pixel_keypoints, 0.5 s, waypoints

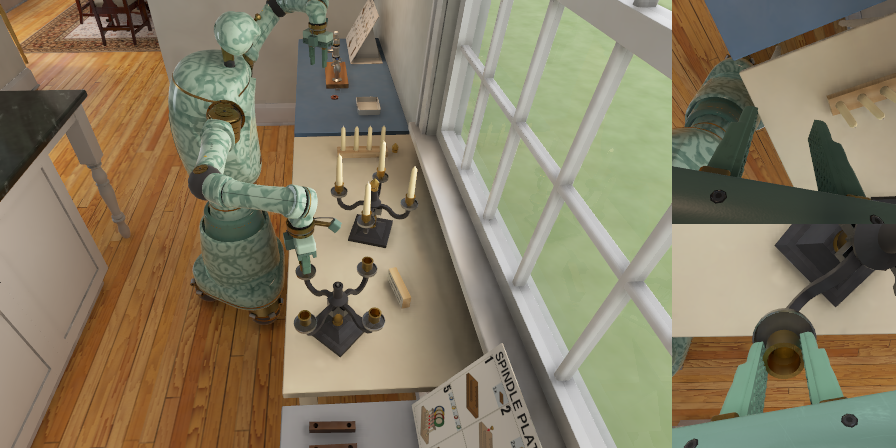R -82 107 1137, 2 75 66, 27 63 -73, 28. L -70 -643 1715, 0 74 67, 86 35 -38, 44. Base. Camera 1023, 0 -74 -68

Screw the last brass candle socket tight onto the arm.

R465508499471555489465561511 L481212500 B500500500
